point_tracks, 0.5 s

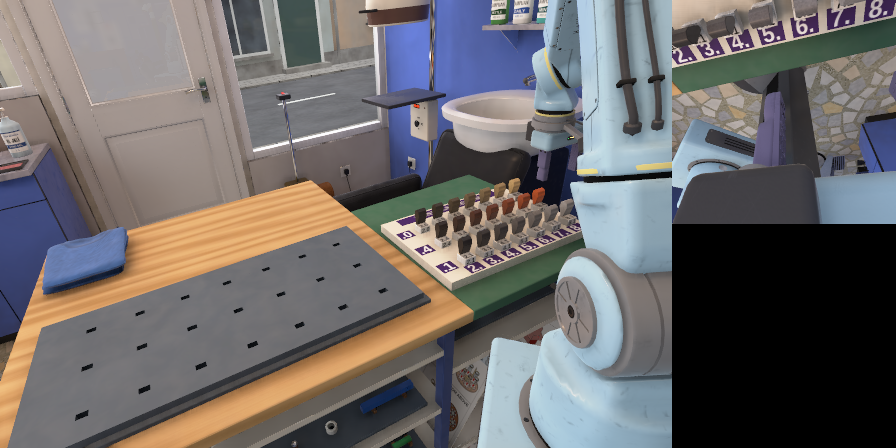R 402 -98 751, 11 87 48, 91 -28 31, 72. Base. Camera 495, -10 -87 -48
0: (554.1, 109.1, 0.693)
1: (525.8, 178.0, 0.737)
2: (561.3, 166.5, 0.765)
base: (0.000, 0.000, 0.000)

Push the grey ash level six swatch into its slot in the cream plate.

0: (571.9, 122.7, 0.624)
1: (539.5, 198.0, 0.667)
2: (577.8, 184.3, 0.696)
